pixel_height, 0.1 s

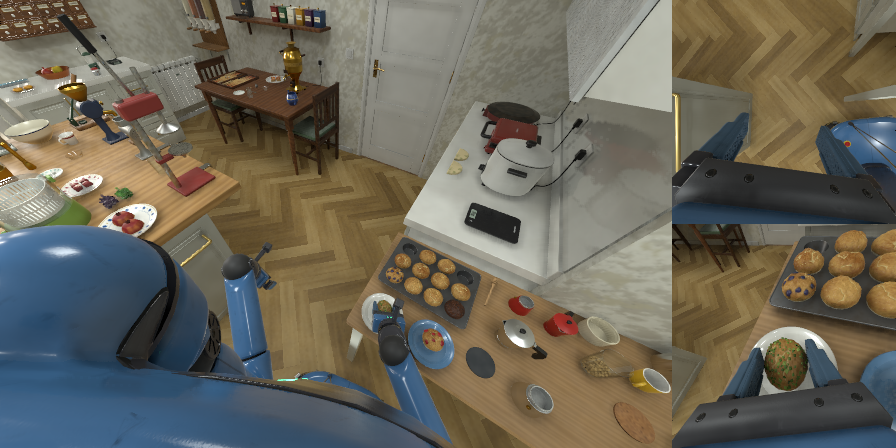R 173 804 283, 10 67 74, 99 0 -14, 58. L -265 739 376, -2 93 38, 74 26 -61, 94. Base. Camera 872, 0 77 64, 100 0 0

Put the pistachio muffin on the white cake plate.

R383308058500501500499 L262274133 B500500500
